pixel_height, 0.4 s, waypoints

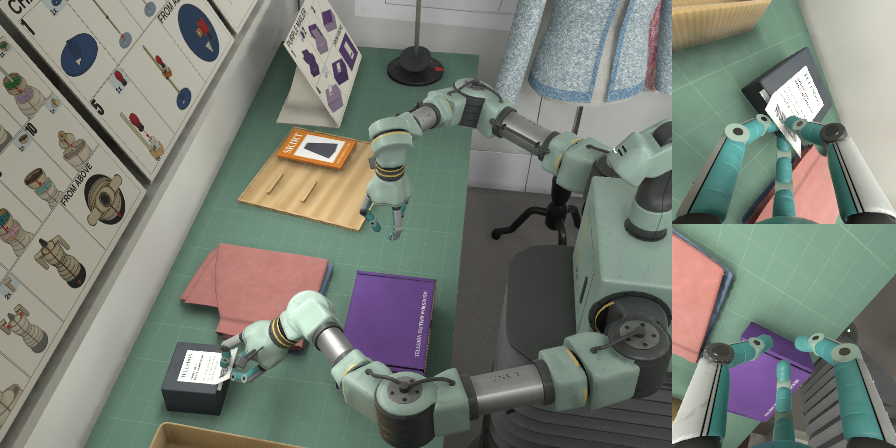R 88 1118 1240, 0 100 0, 98 0 -19, 30, tips 0 -23 147, 20 12 146, -20 11 147. L -233 1194 929, -70 71 9, -70 -71 9, 6, tips 0 10 147, 9 -5 147, -11 -6 147. Base. Camera 1286, -2 67 75, 100 2 0

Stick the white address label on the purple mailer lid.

R387226168500500500501t500500499i500500500m500501500 L230362101500500500494t500494497i490506495m508505495 B500500500
